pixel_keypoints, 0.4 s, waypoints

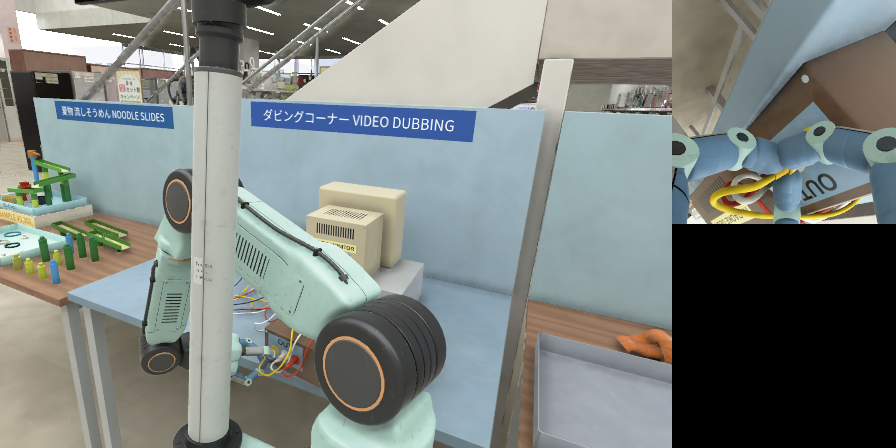R -159 319 943, 76 28 59, 24 -96 16, 4, tips 0 -8 130, 8 -1 130, -11 9 133. Base. Camera 622, 4 -96 -29

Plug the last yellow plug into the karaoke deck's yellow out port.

R388685504431703505434692505t500508494i487498490m517488486 B500500500
